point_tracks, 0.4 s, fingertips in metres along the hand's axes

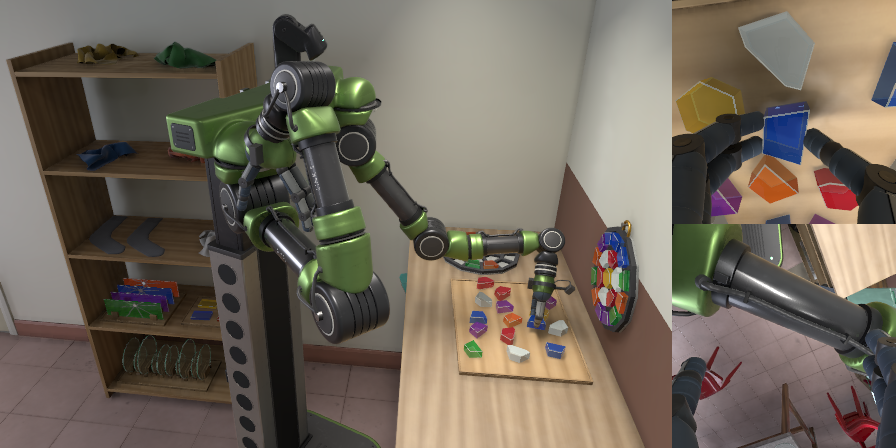R -106 -22 936, 2 89 46, 87 22 -45, 126, tips 0 -75 146, 12 74 147, -12 74 147. L 603 282 1611, 2 89 46, -33 44 -83, 30, tips 0 24 145, 12 -23 146, -12 -23 147. Base. Camera 1855, -2 -89 -46
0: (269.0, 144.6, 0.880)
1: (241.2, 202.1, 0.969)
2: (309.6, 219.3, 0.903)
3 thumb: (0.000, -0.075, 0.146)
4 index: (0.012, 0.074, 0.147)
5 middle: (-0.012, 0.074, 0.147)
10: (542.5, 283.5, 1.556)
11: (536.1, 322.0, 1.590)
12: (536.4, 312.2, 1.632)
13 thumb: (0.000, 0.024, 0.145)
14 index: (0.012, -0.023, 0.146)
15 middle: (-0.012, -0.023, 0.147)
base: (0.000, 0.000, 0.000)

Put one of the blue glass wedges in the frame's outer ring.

0: (268.6, 144.7, 0.880)
1: (241.0, 202.2, 0.969)
2: (309.4, 219.4, 0.903)
10: (541.7, 267.1, 1.568)
11: (536.3, 304.3, 1.608)
12: (534.7, 297.5, 1.638)
13 thumb: (0.000, 0.015, 0.142)
14 index: (0.012, -0.015, 0.144)
15 middle: (-0.012, -0.016, 0.145)
